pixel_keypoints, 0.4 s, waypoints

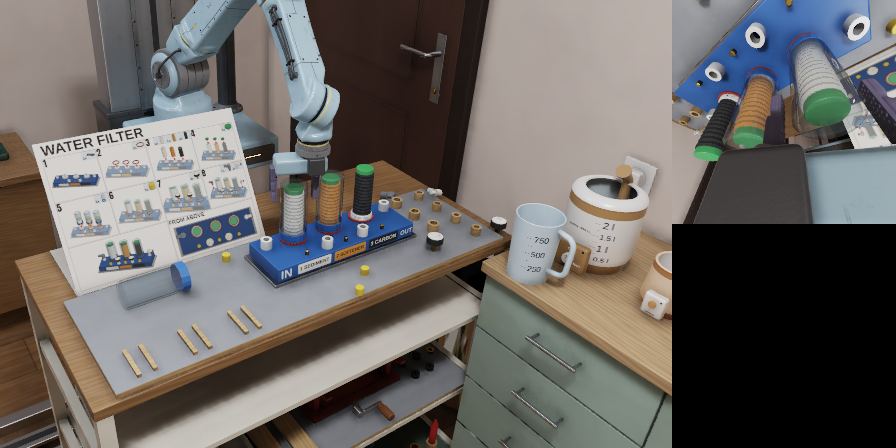R -51 -65 1329, -5 85 52, -97 9 -24, 72. Base. Camera 1584, 5 -86 -51

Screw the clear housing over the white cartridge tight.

R466364515475430533455457495 B500501500
